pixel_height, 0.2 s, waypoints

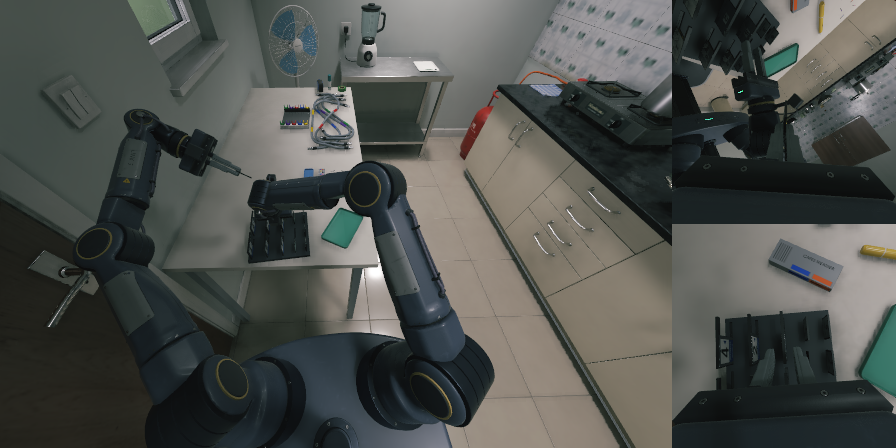R -200 618 506, -6 91 41, 99 0 14, 26. L -281 403 503, 87 48 -12, 42 -58 70, 2. Camera 702, 0 79 61, 100 0 0

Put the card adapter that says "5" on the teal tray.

R279218077 L234170299500500500498
